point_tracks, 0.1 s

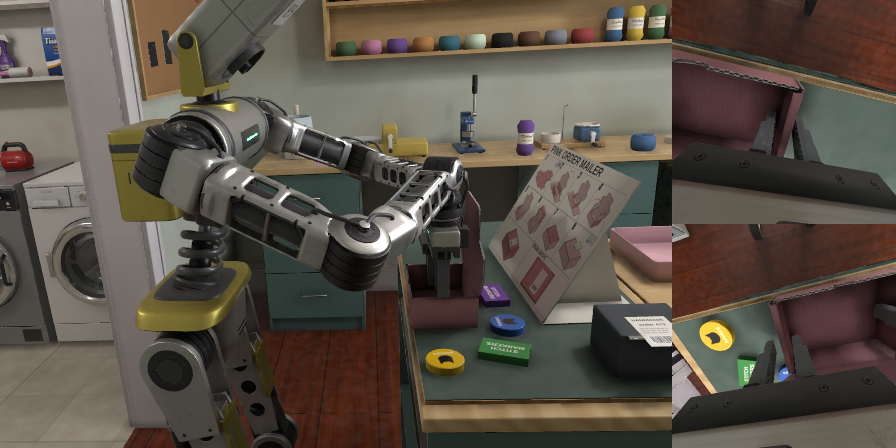R 194 115 1027, 5 96 26, 6 -26 96, 24. L 205 113 1201, 6 95 30, 6 -30 95, 24. Base. Camera 1375, -5 -95 -30
0: (441.2, 222.6, 0.995)
1: (442.9, 290.5, 1.006)
2: (439.9, 281.6, 1.048)
10: (430.4, 222.3, 1.165)
11: (429.8, 271.9, 1.222)
12: (431.9, 279.9, 1.180)
base: (0.000, 0.000, 0.000)

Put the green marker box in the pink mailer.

0: (439.5, 219.9, 1.007)
1: (442.1, 287.9, 1.008)
2: (439.3, 280.9, 1.050)
10: (430.5, 222.3, 1.166)
11: (429.8, 271.9, 1.222)
12: (431.9, 280.0, 1.181)
